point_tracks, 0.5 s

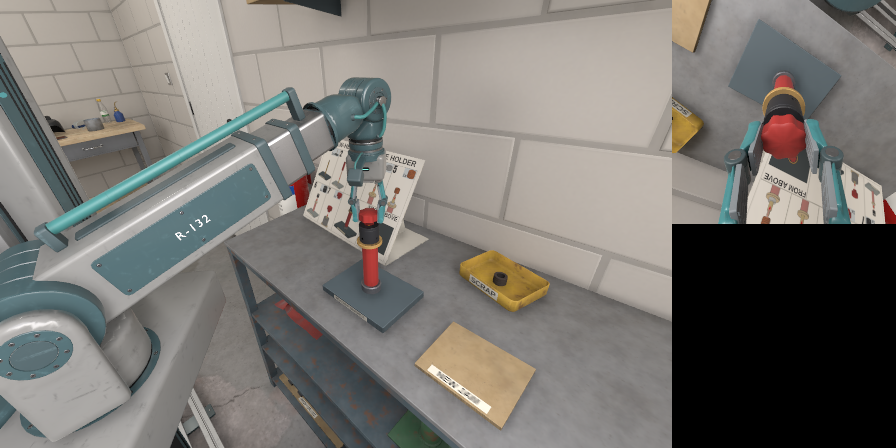R 69 -21 644, 9 86 50, -97 -5 25, 39. Base. Camera 1336, -9 -86 -50
0: (365.4, 158.2, 0.584)
1: (381.4, 213.7, 0.637)
2: (353.8, 212.6, 0.652)
base: (0.000, 0.000, 0.000)

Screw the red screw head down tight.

0: (365.4, 158.1, 0.584)
1: (377.4, 215.9, 0.630)
2: (358.0, 210.3, 0.658)
